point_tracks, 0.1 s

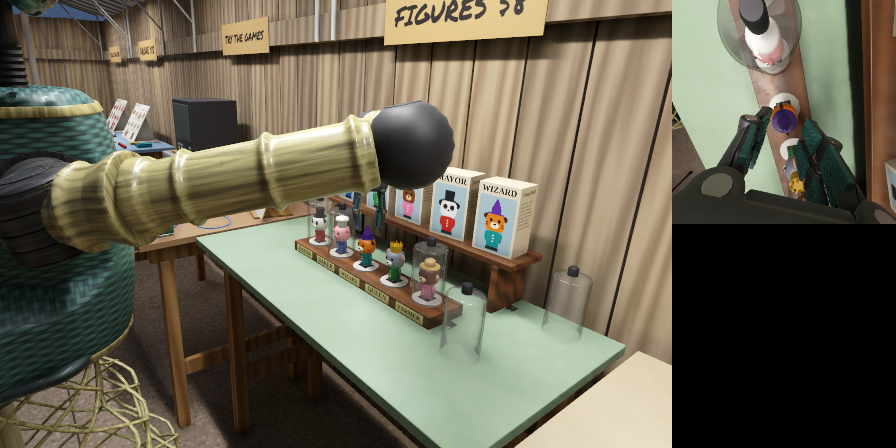R 82 -7 1117, -2 95 32, 99 -2 12, 42. Base. Camera 505, 2 -95 -32
0: (369.5, 173.6, 1.079)
1: (355.2, 220.4, 1.113)
2: (379.3, 220.0, 1.120)
base: (0.000, 0.000, 0.000)

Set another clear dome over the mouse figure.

0: (372.9, 163.3, 1.045)
1: (358.1, 211.9, 1.080)
2: (383.0, 211.6, 1.086)
